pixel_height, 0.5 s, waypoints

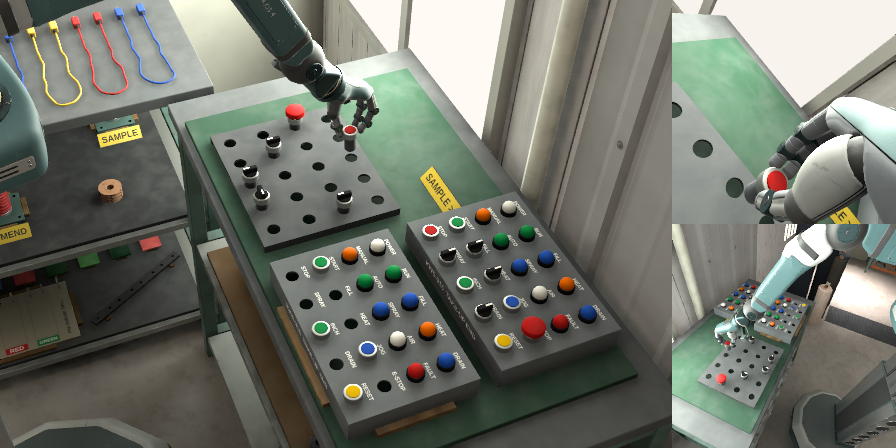R 51 1159 1360, 1 100 0, 82 -1 57, 23, tips 15 26 124, 21 63 126, 4 64 125. Camera 1276, 2 72 69, 100 -2 0

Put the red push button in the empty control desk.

R329161133500515501485t501511497i500493498m500497499
